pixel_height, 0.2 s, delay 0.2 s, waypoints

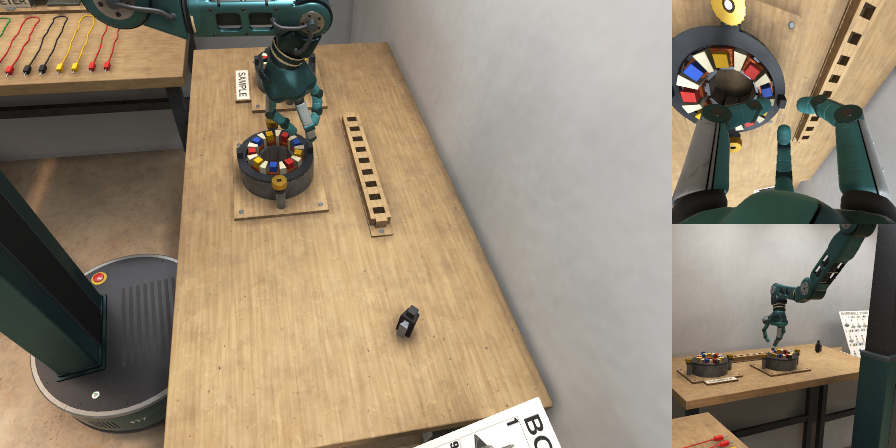R -36 542 671, 25 97 3, 96 -24 -13, 36, tips 0 -26 152, 23 13 152, -23 13 152. Base. Camera 665, 4 78 62, 100 -5 0

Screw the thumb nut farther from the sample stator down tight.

R306130124490453496499t500501500i500500500m501499500 B500500500
